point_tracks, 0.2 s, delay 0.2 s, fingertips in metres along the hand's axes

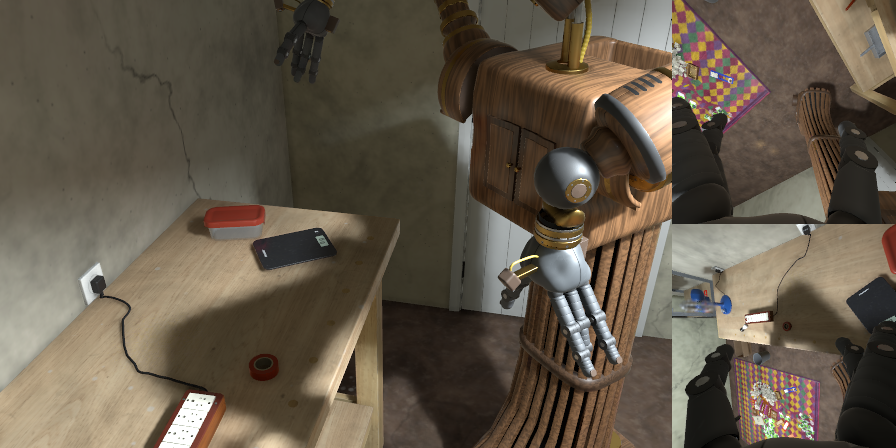R -98 -334 1350, -42 91 7, 21 3 98, 121, tips 0 -71 146, 23 100 132, 0 69 147, -23 100 132. L 294 145 899, 4 87 50, -47 -42 77, 126, tips 0 76 145, 23 -101 130, 0 -74 147, -23 -101 130. Camera 936, -4 -87 -50
0: (312.2, 13.8, 1.342)
1: (279.1, 56.9, 1.281)
2: (297.9, 74.7, 1.419)
3 thumb: (0.000, -0.071, 0.146)
4 index: (0.023, 0.100, 0.132)
5 middle: (0.000, 0.069, 0.147)
6 ring: (-0.023, 0.100, 0.132)
10: (553.5, 254.3, 0.840)
11: (507.5, 299.3, 0.956)
12: (582.8, 355.6, 0.843)
13 thumb: (0.000, 0.076, 0.145)
14 index: (0.023, -0.101, 0.130)
15 middle: (0.000, -0.074, 0.147)
16 ring: (-0.023, -0.101, 0.130)

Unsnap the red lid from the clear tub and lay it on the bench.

0: (288.4, 29.6, 1.334)
1: (244.8, 54.6, 1.247)
2: (281.0, 96.9, 1.362)
3 thumb: (0.000, -0.071, 0.145)
4 index: (0.023, 0.103, 0.129)
6 ring: (-0.023, 0.103, 0.129)
10: (552.8, 254.6, 0.839)
11: (506.9, 299.5, 0.955)
12: (582.1, 356.0, 0.842)
14 index: (0.023, -0.103, 0.129)
16 ring: (-0.023, -0.103, 0.129)
